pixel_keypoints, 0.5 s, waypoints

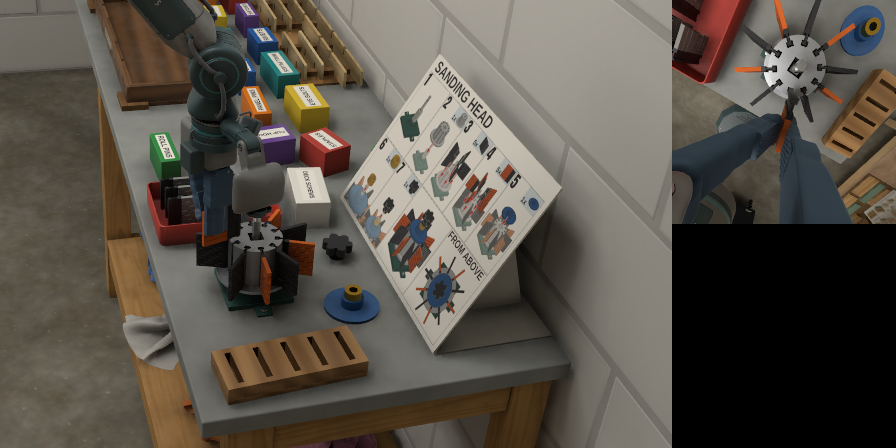R -172 -1 1511, -8 83 55, 56 50 -66, 5. Camera 993, 8 -83 -55

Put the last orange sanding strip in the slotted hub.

R380406508375509507382519509
